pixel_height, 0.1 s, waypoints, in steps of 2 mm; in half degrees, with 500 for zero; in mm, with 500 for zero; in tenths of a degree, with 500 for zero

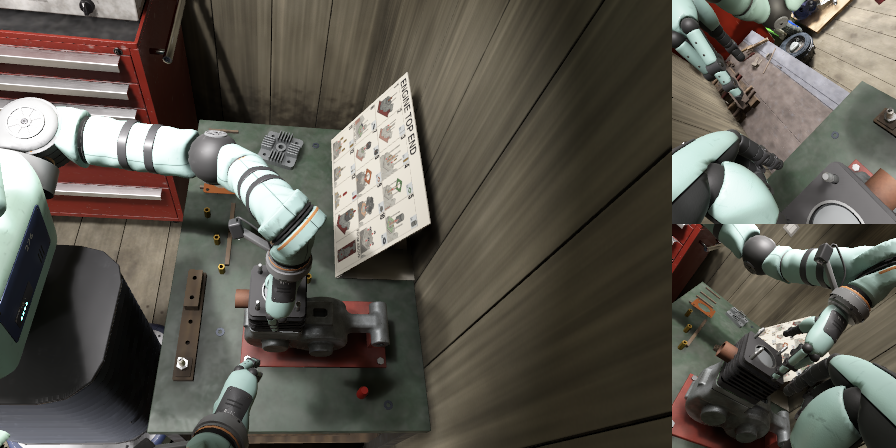R -39 716 146, 7 98 20, 35 -21 91, 49, tips 12 -3 105, 13 82 105, 6 37 62. L -2 738 295, -3 94 35, -2 -35 94, 58, tips 13 10 103, 13 -85 105, 5 -37 64. Base. Camera 1797, 11 85 52, 99 -13 0

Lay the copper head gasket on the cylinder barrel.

R243390540500500500499t500500500i500500500m500500501 L275288531501501500491t500493500i500508495m500500499 B500500500
